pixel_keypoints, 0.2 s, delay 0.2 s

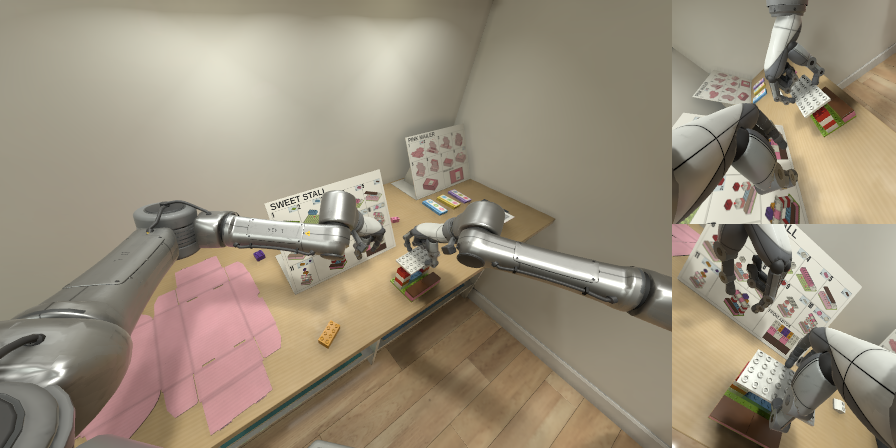R 249 100 699, 0 77 64, -54 -54 64, 34, tips 14 16 126, 16 84 127, 7 49 68, -11 46 60. L 92 83 681, -4 71 70, -81 39 -44, 21, tips 14 -25 134, 17 -77 136, 7 -47 80, -11 -43 71. Base. Head 9 40. Camera 642, 0 -77 -64

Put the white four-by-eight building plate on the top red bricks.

R590507516584557518574545504t501524494i503477493m500500501r500500500 L536497500526544503534537497t500500500i500500500m500500501r500500500 B500500500
